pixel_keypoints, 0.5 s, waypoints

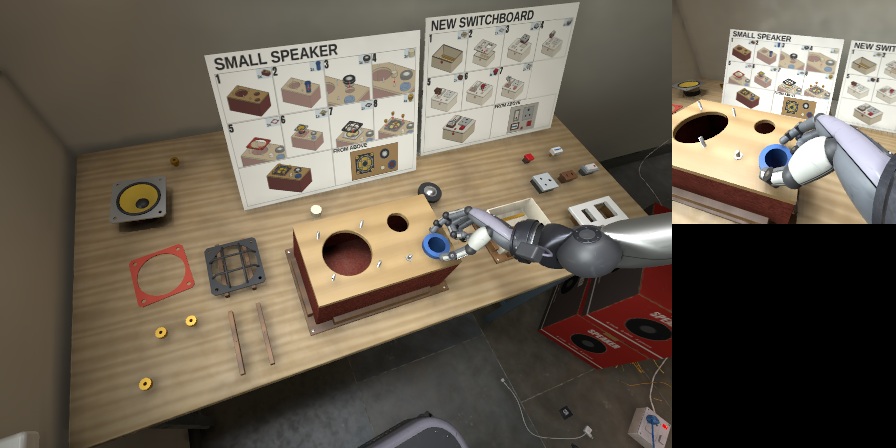R 178 30 578, -74 45 50, -18 -85 50, 26, tips 13 13 105, 13 65 105, 5 36 62, -9 34 55. Base. Camera 630, 9 -52 -85

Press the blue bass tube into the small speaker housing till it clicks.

R672475500605534509600514492t501517496i502482497m500500499r500500499
